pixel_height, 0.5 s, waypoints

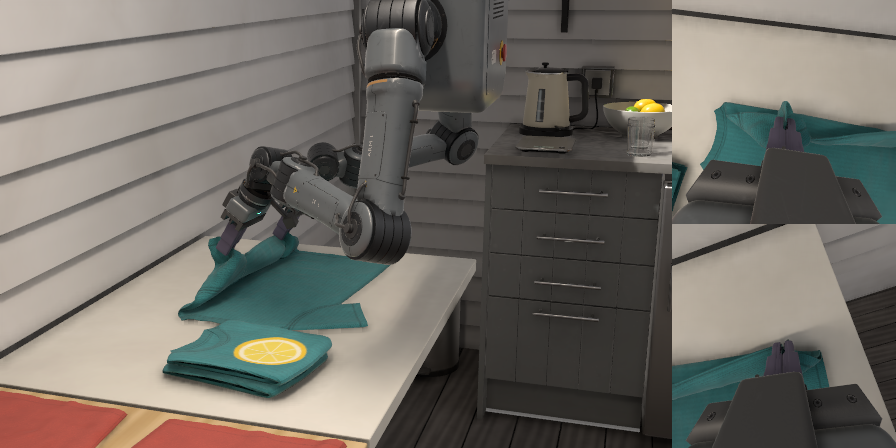R -133 580 2051, -48 84 23, 43 0 90, 5. L -229 534 1784, -49 84 23, 42 0 91, 4. Base. Camera 647, 0 26 96, 100 1 0

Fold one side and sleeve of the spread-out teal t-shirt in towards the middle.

R285235059509499519501 L237256094509501519496 B500500500
